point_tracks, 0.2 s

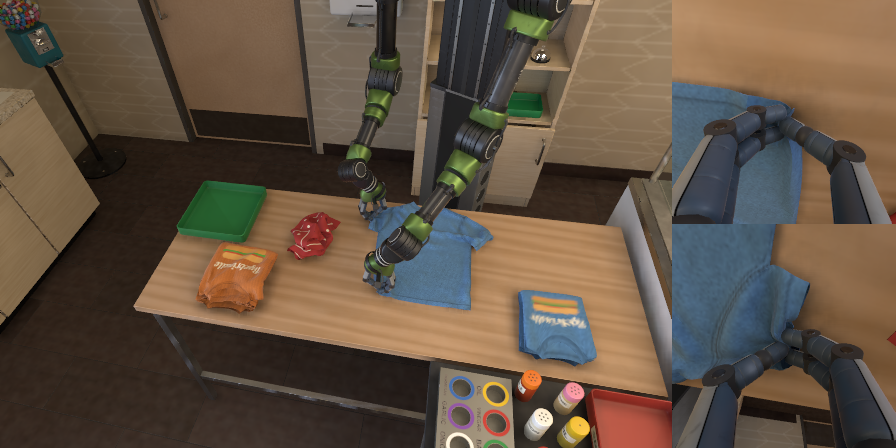R 131 -31 1626, 3 68 73, -99 14 -9, 0, tips 0 -4 140, 12 6 144, -12 7 144. L 137 198 1412, 8 68 73, -97 -11 20, 0, tips 0 4 140, 12 -6 144, -12 -6 143. Base. Camera 1190, -6 -68 -73
0: (372.1, 190.1, 1.538)
1: (373.9, 214.2, 1.627)
2: (368.5, 214.9, 1.625)
3: (0.000, -0.004, 0.140)
4: (0.012, 0.006, 0.144)
5: (-0.012, 0.007, 0.144)
10: (378.4, 262.5, 1.325)
11: (375.5, 285.7, 1.414)
12: (381.9, 286.6, 1.410)
13: (0.000, 0.004, 0.140)
14: (0.012, -0.006, 0.144)
15: (-0.012, -0.006, 0.143)
base: (0.000, 0.000, 0.000)

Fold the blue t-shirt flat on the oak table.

0: (372.2, 187.8, 1.529)
1: (374.2, 212.0, 1.617)
2: (368.7, 212.8, 1.616)
3: (0.000, 0.014, 0.130)
4: (0.012, -0.012, 0.135)
5: (-0.012, -0.011, 0.135)
10: (378.7, 261.2, 1.320)
11: (375.8, 284.5, 1.409)
12: (382.2, 285.4, 1.405)
13: (0.000, -0.015, 0.129)
14: (0.012, 0.011, 0.135)
15: (-0.012, 0.010, 0.135)
